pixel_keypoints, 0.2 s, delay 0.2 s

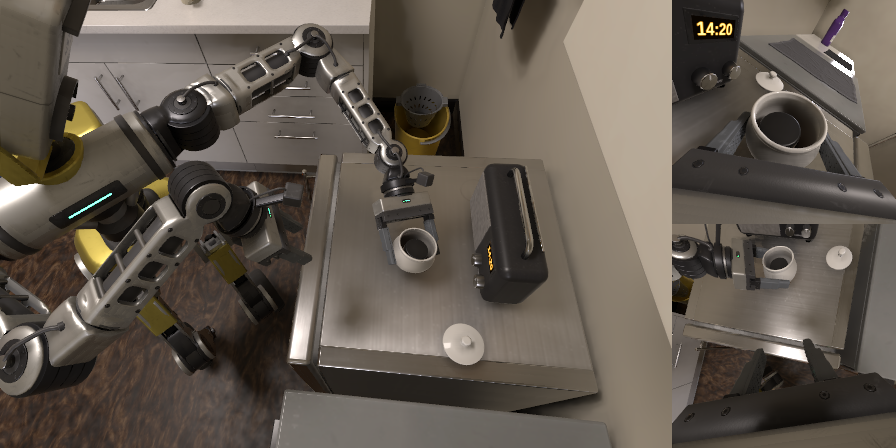R -62 30 612, 49 33 81, 30 81 -51, 53. L 158 61 746, 21 97 -13, -95 16 -28, 88. Camera 748, -6 -51 -86

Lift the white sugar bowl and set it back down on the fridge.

R414489500457500500467553500 L557471524553562545596541519
